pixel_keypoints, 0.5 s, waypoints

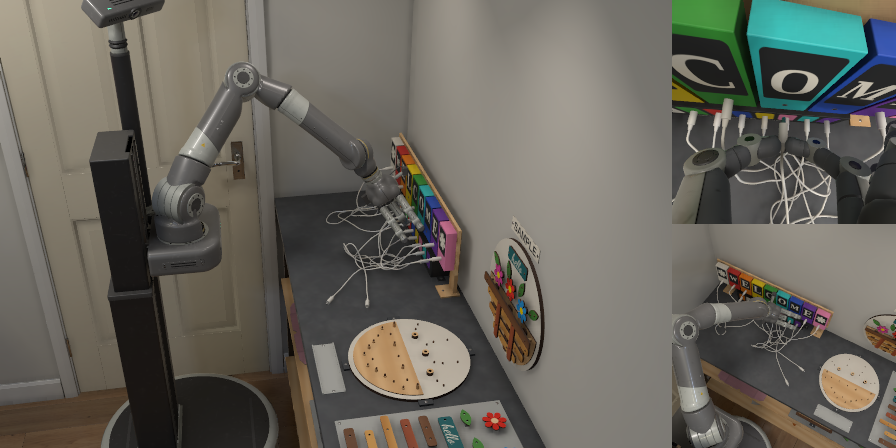R 215 -12 2329, 56 71 42, 16 40 -90, 4, tips 0 -16 158, 30 126 156, 0 11 161, -30 125 156. Base. Camera 2144, -1 -86 -50

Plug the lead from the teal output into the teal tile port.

R553450501572491499573493503t500511493i500500500m500484490r500501499 B500500500
